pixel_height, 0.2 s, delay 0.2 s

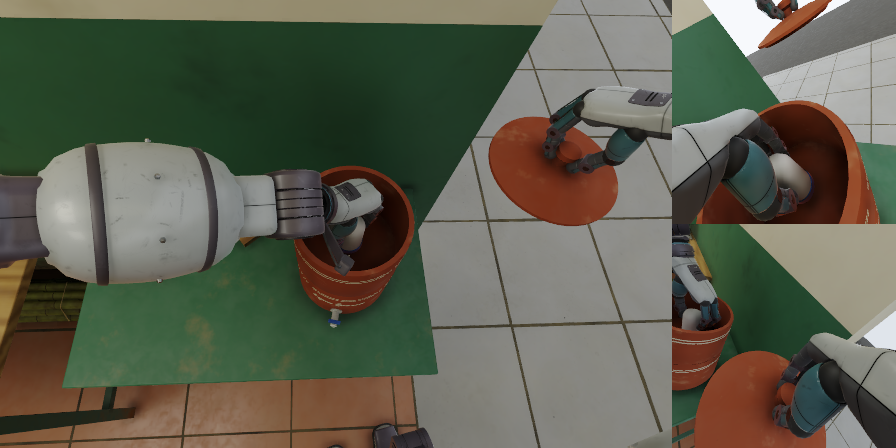R 403 497 359, -4 100 4, -66 -6 75, 18, tips 21 37 152, 30 77 154, 5 75 154. L 58 652 290, -1 100 0, -71 0 -71, 43, tips 21 -26 153, 31 -90 155, 5 -88 154. Camera 925, 4 91 42, 100 -4 0

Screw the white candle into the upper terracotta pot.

R566154432500500500485t501514496i500489497m501496498 L349228273499536499485t504470491i499523494m501511497
